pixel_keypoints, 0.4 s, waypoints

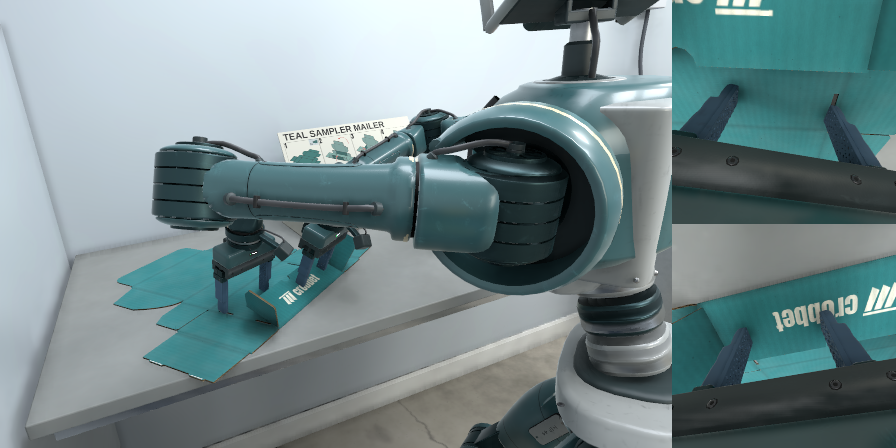R -48 97 924, -29 82 49, -48 32 -82, 70. L -178 138 875, -10 88 46, -65 29 -70, 89. Base. Camera 421, -7 -94 -33

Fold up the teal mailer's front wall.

R487484502485545503460572498 L409541503385640500431602503 B500500500
